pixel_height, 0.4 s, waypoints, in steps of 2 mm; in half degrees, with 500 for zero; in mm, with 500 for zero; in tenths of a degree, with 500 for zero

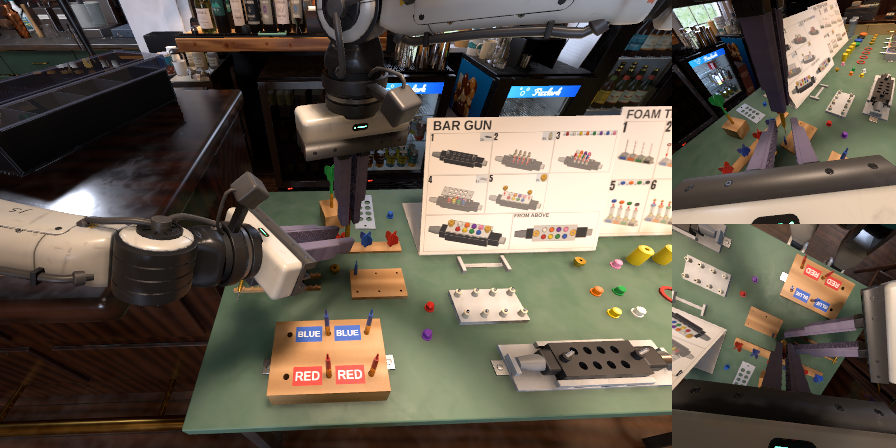R 20 285 319, 0 100 0, -95 0 -31, 6. L 4 326 305, 64 50 58, 67 0 -75, 25. Base. Camera 1350, 0 69 72, 100 0 0

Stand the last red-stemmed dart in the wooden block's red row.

R347213532500500500494 L329242513500500500500 B500500500
